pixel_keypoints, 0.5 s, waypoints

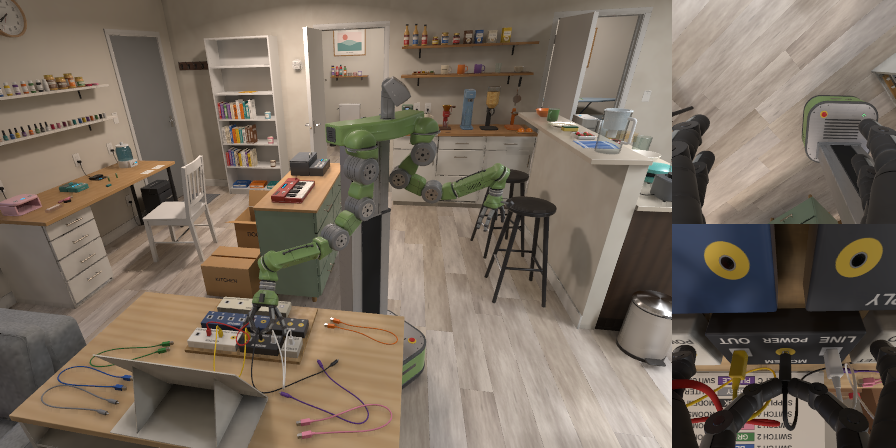R -272 392 1352, -9 97 -23, 99 5 -16, 126, tips 18 -83 142, 18 82 143, -18 10 143, -18 -8 144. L 748 -3 1787, 3 90 43, -79 28 -54, 126, tips 18 74 147, 18 -74 147, -18 -74 147, -18 74 147. Base. Camera 1775, -4 -90 -43

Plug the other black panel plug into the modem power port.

R431614505408660506445666506t500500500i500500500m500488495r500513494 L656463500644504500661491500 B500500500
